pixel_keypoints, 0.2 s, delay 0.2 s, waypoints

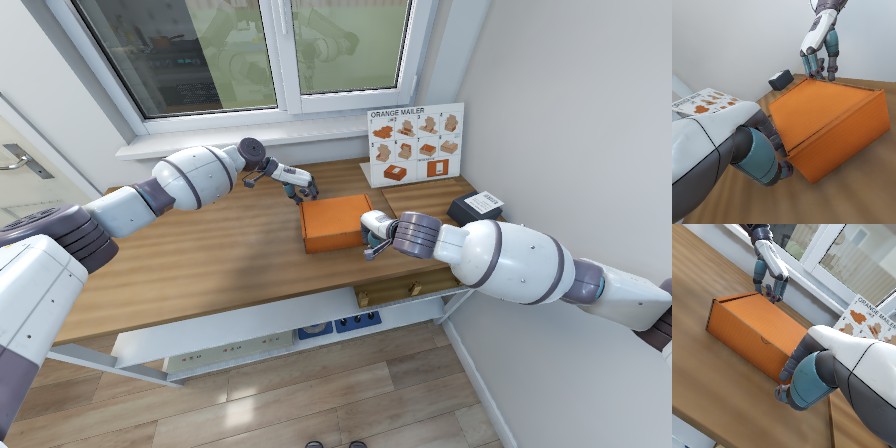R 102 59 700, -3 56 83, -30 -80 52, 0, tips 21 43 153, 24 73 155, 9 54 93. L -103 -77 821, 23 65 72, -97 20 13, 1, tips 21 -43 153, 24 -74 155, 9 -54 93. Base. Head 0 48. Camera 621, 0 -67 -74

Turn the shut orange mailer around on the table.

R547475555542514544537504549t500500500i499502501m500500500 L448442454458482459464481458t501500500i500500500m500500500 B500500500
